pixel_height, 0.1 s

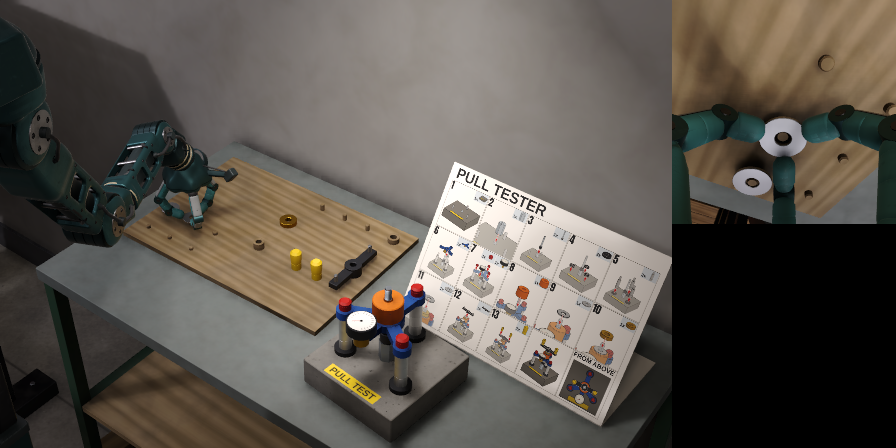R -308 1249 1651, 0 100 0, -63 0 -78, 32, tips 0 -25 136, 21 12 136, -21 12 136. Base. Camera 1271, -1 61 79, 100 1 0

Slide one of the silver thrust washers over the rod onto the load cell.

R191212037500500500485t500507496i491494494m509495494 B500500500
